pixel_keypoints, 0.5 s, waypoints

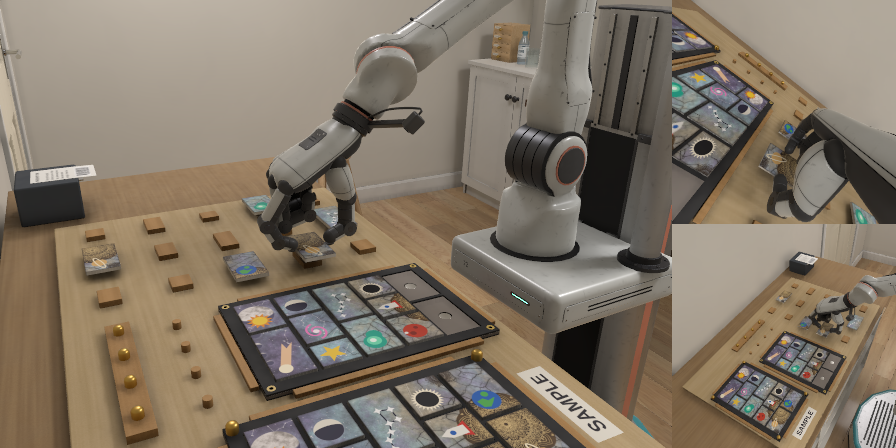R -39 36 944, 0 92 39, -91 16 -38, 25, tips 24 34 155, 24 98 156, 9 63 93, -14 59 83, -31 58 75. Base. Camera 442, 0 -92 -39

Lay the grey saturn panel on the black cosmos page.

R565440369567562374548567378t500504499i500497499m500500501r500500500l501500500 B500500500
